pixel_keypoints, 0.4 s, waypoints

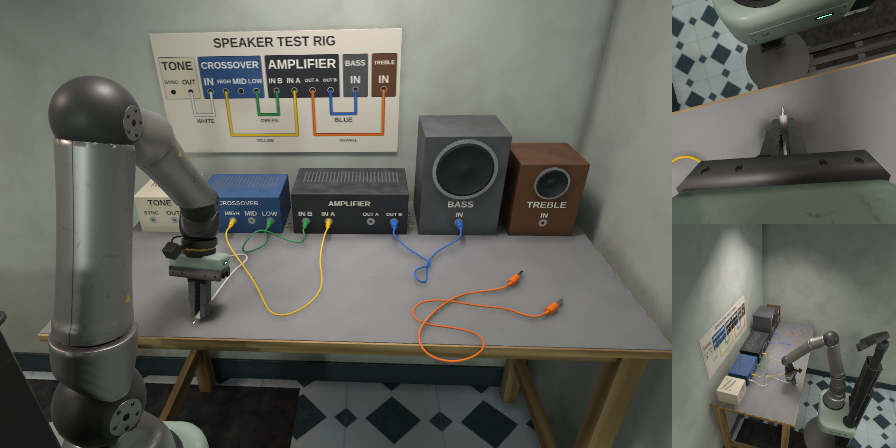R -279 177 946, -5 98 17, -97 -9 22, 10. Base. Camera 1431, -3 -87 -49

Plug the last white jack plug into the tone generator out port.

R360517486364604488355602487 B500500500
